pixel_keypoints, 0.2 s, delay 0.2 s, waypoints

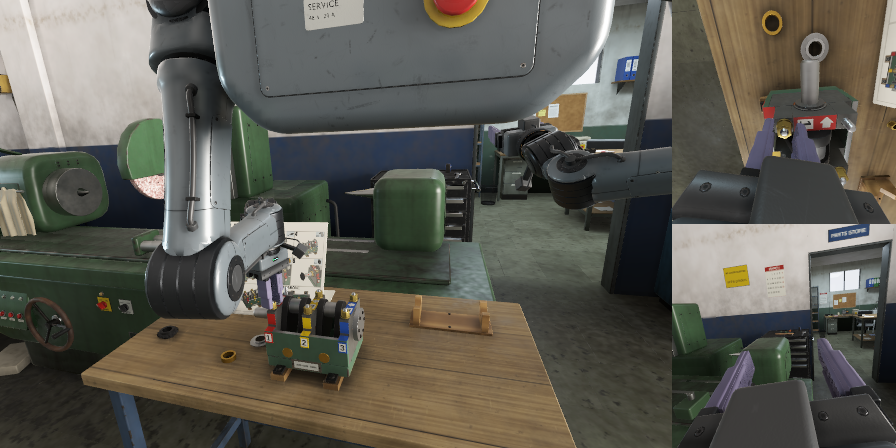R 414 -222 826, 10 -46 88, 98 -11 -17, 80. L -152 180 833, 5 96 27, 53 -26 81, 25. Base. Camera 1370, -5 -96 -28

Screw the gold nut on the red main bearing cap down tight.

R693378500652363500697353500 L430541500434605503437618498 B500500500
